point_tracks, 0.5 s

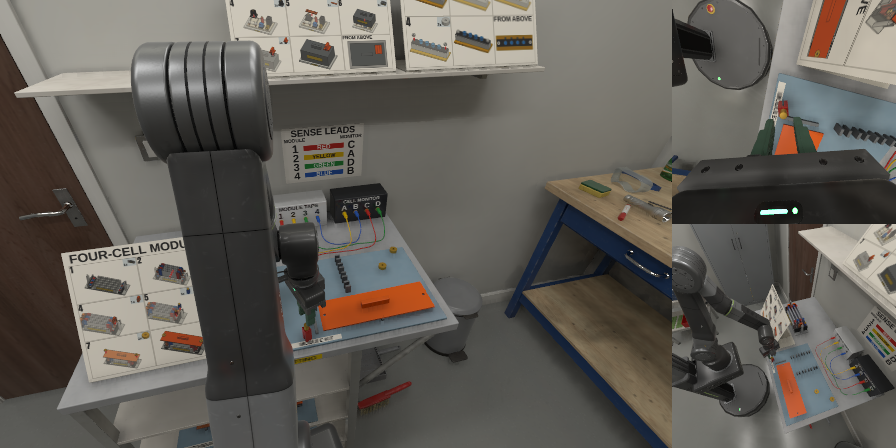R -70 218 748, 0 81 59, -53 -49 69, 27. Base. Camera 711, 0 -81 -58
0: (302.5, 278.8, 0.677)
1: (310.4, 321.0, 0.732)
2: (301.3, 307.5, 0.764)
base: (0.000, 0.000, 0.000)

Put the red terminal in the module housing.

0: (303.0, 289.2, 0.698)
1: (310.7, 329.6, 0.752)
2: (301.8, 316.1, 0.784)
